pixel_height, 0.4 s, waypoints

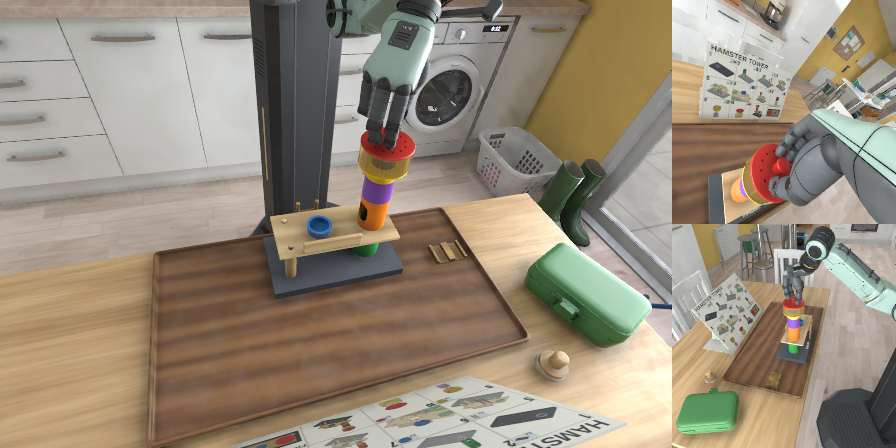R 121 329 527, 0 100 1, -47 1 -88, 33, tips 19 29 149, 30 81 150, 8 81 149, -13 48 80. Base. Camera 659, 6 73 68, 100 -9 0

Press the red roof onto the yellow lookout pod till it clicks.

R398117352499500500513t500493500i500509500m500509500r500500500 B500500500
